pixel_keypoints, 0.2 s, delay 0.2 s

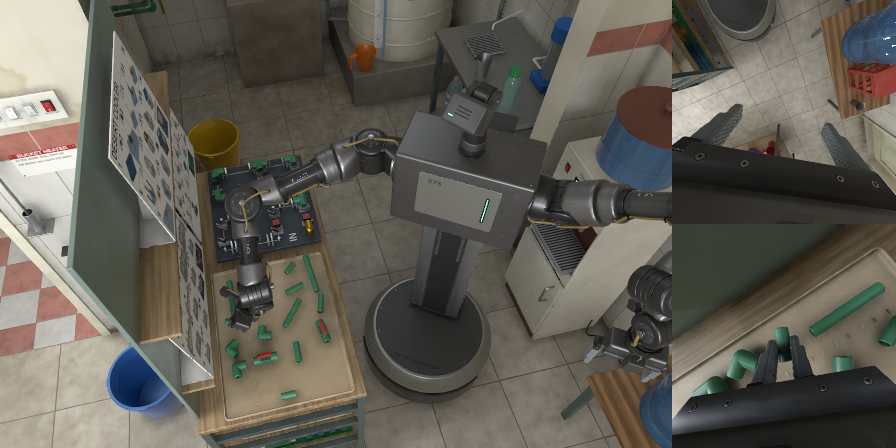R -319 303 1641, -49 45 74, 14 -80 58, 19. L 622 315 1167, 3 59 81, 92 29 -25, 110. Camera 1549, -3 -59 -81

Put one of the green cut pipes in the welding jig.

R408583495393612496395600493 L801677500
